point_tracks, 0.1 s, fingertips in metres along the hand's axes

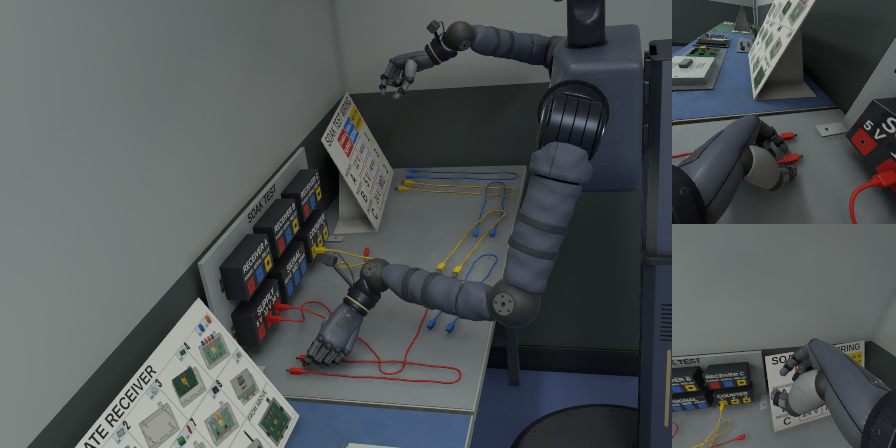R 137 -332 1971, -43 90 2, -75 -37 54, 13, tips 15 27 124, 15 66 126, 6 44 74, -10 40 66, -21 39 60. L -56 277 1636, -53 67 52, 25 -46 85, 11, tips 15 -28 125, 16 -66 125, 6 -43 74, -10 -41 66, -22 -39 59. Base. Camera 953, -15 -89 -43
0: (409.6, 49.4, 1.969)
1: (394.2, 94.2, 1.962)
2: (384.0, 90.5, 1.980)
3 thumb: (0.015, 0.027, 0.124)
4 index: (0.015, 0.066, 0.126)
5 middle: (0.006, 0.044, 0.074)
6 ring: (-0.010, 0.040, 0.066)
7 little: (-0.021, 0.039, 0.060)
10: (339.0, 320.0, 1.574)
11: (310.7, 350.1, 1.650)
12: (306.5, 359.1, 1.623)
13 thumb: (0.015, -0.028, 0.125)
14 index: (0.016, -0.066, 0.125)
15 middle: (0.006, -0.043, 0.074)
16 ring: (-0.010, -0.041, 0.066)
17 little: (-0.022, -0.039, 0.059)
base: (0.000, 0.000, 0.000)

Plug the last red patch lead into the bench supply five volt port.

0: (409.6, 49.5, 1.969)
1: (394.2, 94.2, 1.963)
2: (384.0, 90.5, 1.981)
3 thumb: (0.016, 0.027, 0.125)
4 index: (0.014, 0.067, 0.126)
6 ring: (-0.010, 0.040, 0.065)
7 little: (-0.021, 0.039, 0.059)
10: (339.1, 321.4, 1.576)
11: (310.9, 351.4, 1.651)
12: (306.7, 360.4, 1.625)
14 index: (0.015, -0.065, 0.125)
17 little: (-0.022, -0.039, 0.060)
base: (0.000, 0.000, -0.001)
